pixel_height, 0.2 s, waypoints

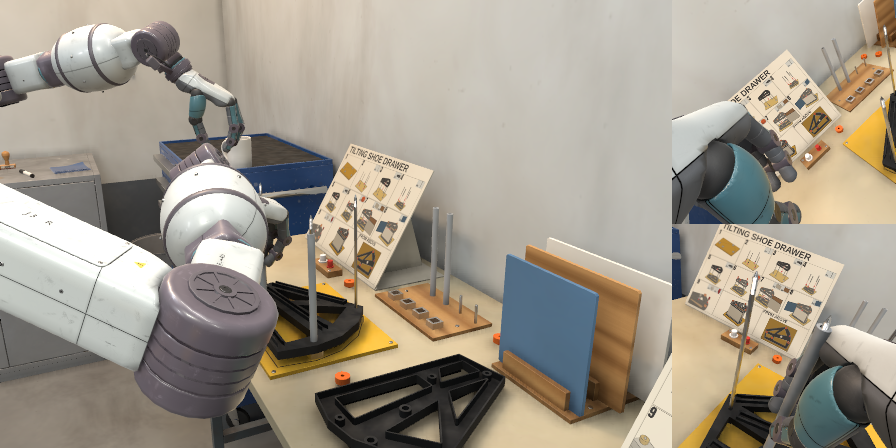R -153 402 1088, -7 96 28, 82 -11 57, 3, tips 21 46 153, 34 70 154, 9 68 154. L -275 222 1345, 0 100 0, -98 0 -18, 22, tips 21 -37 153, 33 -79 155, 9 -80 155. Base. Camera 547, 0 30 96, 100 1 0

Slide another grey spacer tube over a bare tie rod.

R261263128500500500497t499504499i499498499m501498499 L216143325500500500501t500500500i500500500m500500500
